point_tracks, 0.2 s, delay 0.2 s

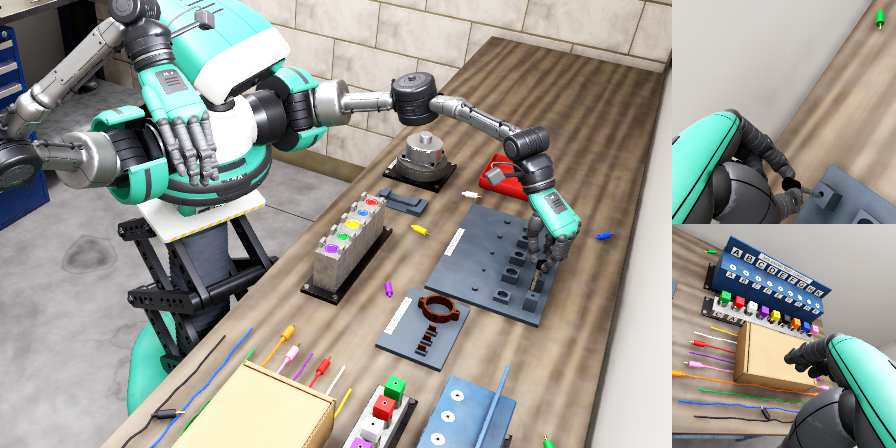R -218 -99 997, -7 82 57, 64 48 -60, 96, tips 15 -12 123, 21 106 124, 4 106 125, -13 107 122, -28 104 102. L 381 70 1238, -7 81 58, -62 -49 62, 1, tips 15 -35 124, 17 -57 125, 6 -44 68, -10 -40 61, -21 -39 55. Base. Camera 1744, 7 -82 -57
0: (184.0, 81.1, 0.928)
1: (169.7, 140.8, 1.032)
2: (209.3, 173.2, 0.962)
3: (0.015, -0.012, 0.123)
4: (0.021, 0.106, 0.124)
5: (0.004, 0.106, 0.125)
6: (-0.013, 0.107, 0.122)
7: (-0.028, 0.104, 0.102)
10: (557.3, 207.3, 1.169)
11: (535.9, 257.7, 1.245)
12: (545.0, 263.7, 1.232)
13: (0.015, -0.035, 0.124)
14: (0.017, -0.057, 0.125)
15: (0.006, -0.044, 0.068)
16: (-0.010, -0.040, 0.061)
17: (-0.021, -0.039, 0.055)
base: (0.000, 0.000, 0.000)

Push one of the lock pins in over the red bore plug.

0: (184.1, 81.1, 0.928)
1: (169.8, 140.8, 1.032)
2: (209.4, 173.3, 0.962)
10: (530.1, 204.1, 1.162)
11: (516.4, 247.3, 1.253)
12: (523.2, 254.2, 1.240)
13: (0.016, -0.046, 0.120)
14: (0.018, -0.047, 0.121)
15: (0.006, -0.044, 0.064)
16: (-0.010, -0.041, 0.057)
17: (-0.021, -0.040, 0.052)
